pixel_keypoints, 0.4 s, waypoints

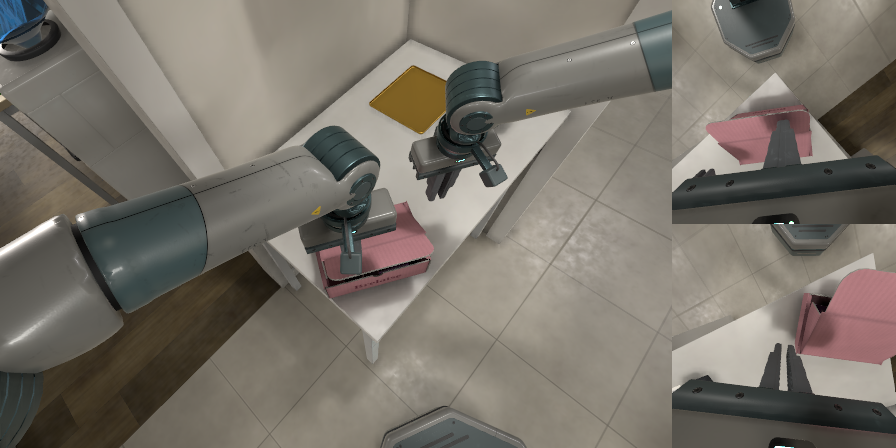R 199 -63 670, 8 37 92, -97 25 -2, 11. L 29 62 586, 10 47 88, -97 26 -3, 0. Base. Camera 1539, -10 -47 -88

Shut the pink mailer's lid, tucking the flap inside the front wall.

R553384590558445557548448558 L513529531512572525523567525 B500500500
